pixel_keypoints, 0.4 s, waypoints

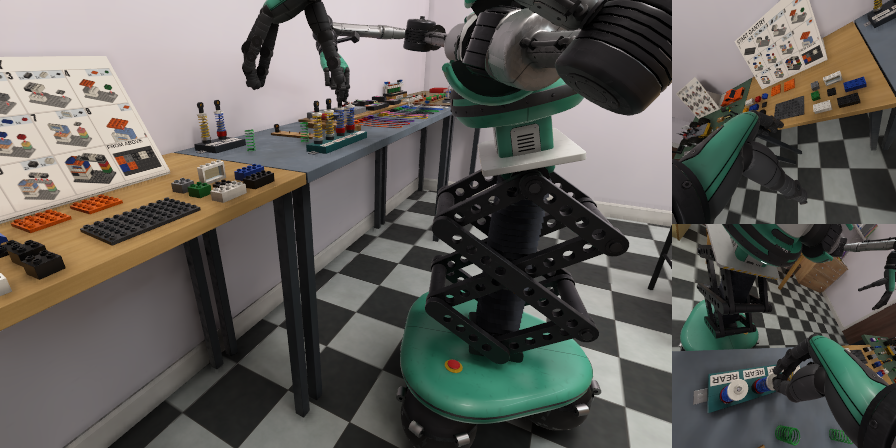R 14 -388 1118, 3 91 41, 34 38 -86, 5, tips 15 36 125, 25 55 126, 7 56 126, -10 40 66, -21 39 60. L -55 -210 522, 4 91 42, 99 1 -12, 96, tips 15 12 123, 21 -106 124, 4 -106 125, -13 -107 122, -28 -104 102. Base. Camera 1042, -3 -91 -41

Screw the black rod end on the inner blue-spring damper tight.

R503247500503311497504311504t502513495i498495497m499494497r500500497l500500497 L453138501 B500500500
